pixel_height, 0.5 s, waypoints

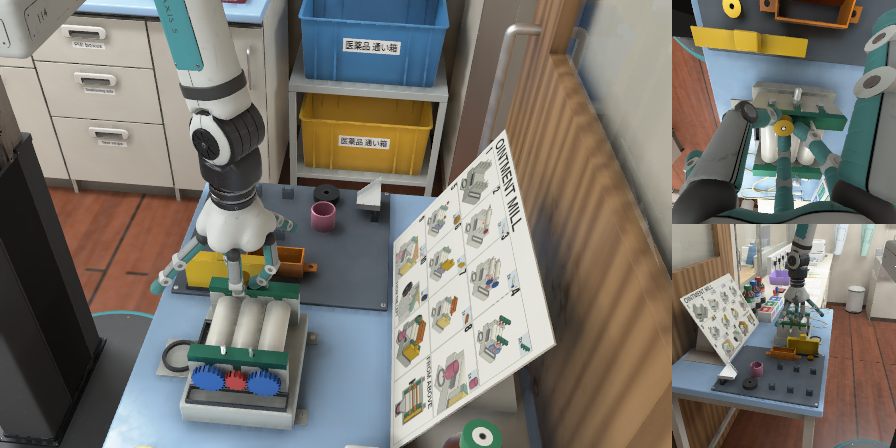R -115 656 624, 0 100 0, 60 0 -80, 21, tips 0 -18 147, 113 -37 129, 11 15 147, -11 16 147, -112 -36 129. Base. Camera 776, 2 66 75, 100 -4 0

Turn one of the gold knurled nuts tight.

R240275120500541500483t500521487i489504509m489486489r511484489l512504509 B500500500
